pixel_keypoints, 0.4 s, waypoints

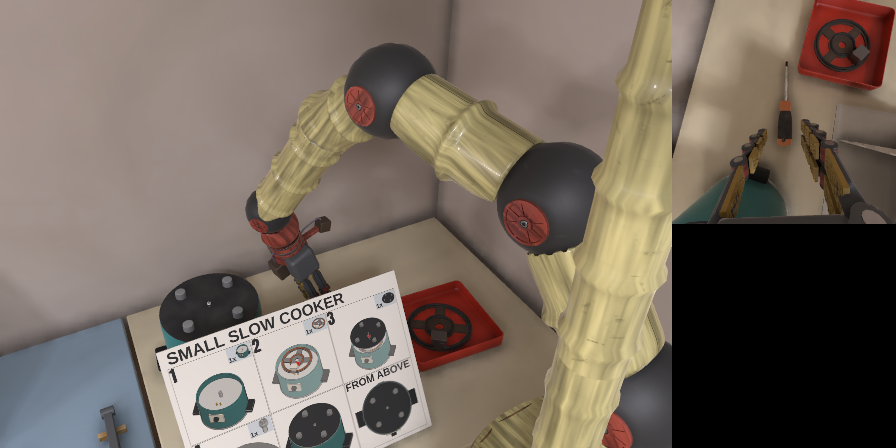R -41 155 1263, 27 65 71, 62 45 -65, 55. Base. Camera 976, -4 -80 -59

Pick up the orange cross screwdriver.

R463577517474610517493641516 B500500500
